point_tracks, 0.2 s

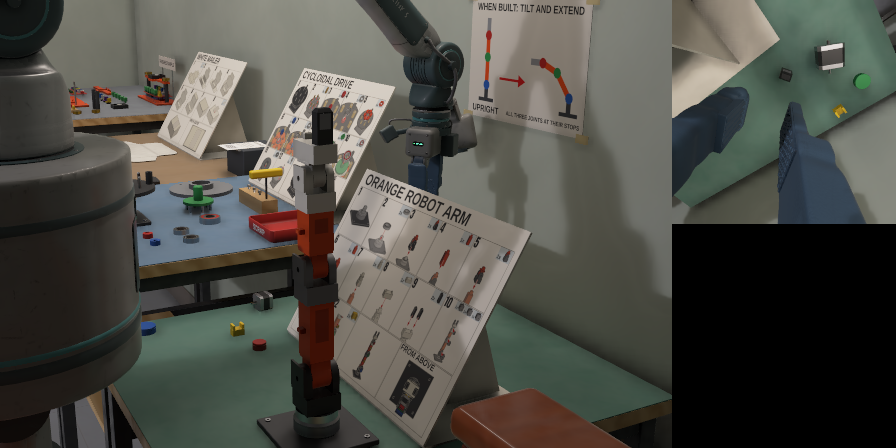R 156 -23 1473, -1 97 26, 42 -23 88, 32. Base. Camera 567, 0 -96 -27
0: (429.1, 140.3, 1.442)
1: (421.0, 213.0, 1.450)
2: (431.0, 206.6, 1.495)
base: (0.000, 0.000, 0.000)

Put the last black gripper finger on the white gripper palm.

0: (424.9, 168.1, 1.464)
1: (417.1, 239.5, 1.475)
2: (427.7, 231.9, 1.519)
